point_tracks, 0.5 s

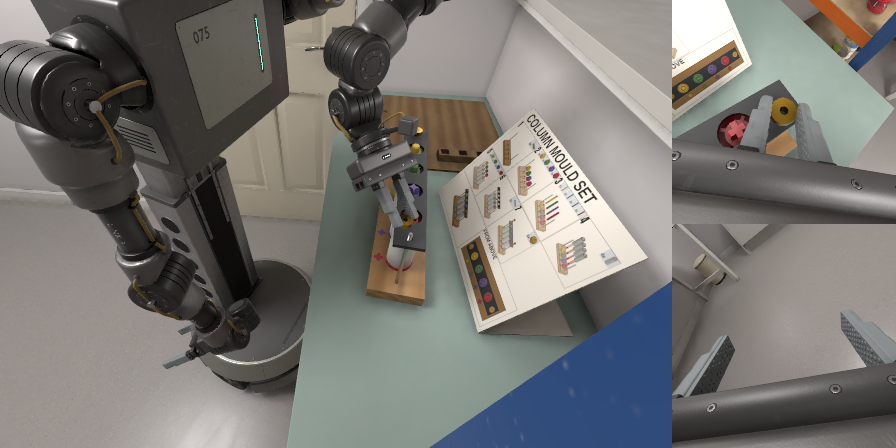R -438 336 896, -91 42 9, -11 -42 90, 110. L 119 -13 571, 41 91 6, -83 40 -38, 25. Base. Camera 1487, 2 -67 -74
0: (213.7, 328.2, 0.885)
1: (167.2, 364.4, 0.838)
2: (183.0, 328.3, 0.954)
10: (375.2, 152.5, 0.565)
11: (393.1, 220.7, 0.563)
12: (412.4, 210.6, 0.580)
base: (0.000, 0.000, 0.000)

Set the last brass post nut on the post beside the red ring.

0: (213.6, 328.2, 0.885)
1: (167.1, 364.4, 0.838)
2: (182.9, 328.3, 0.955)
10: (380.3, 156.4, 0.559)
11: (399.9, 224.6, 0.558)
12: (416.3, 215.8, 0.573)
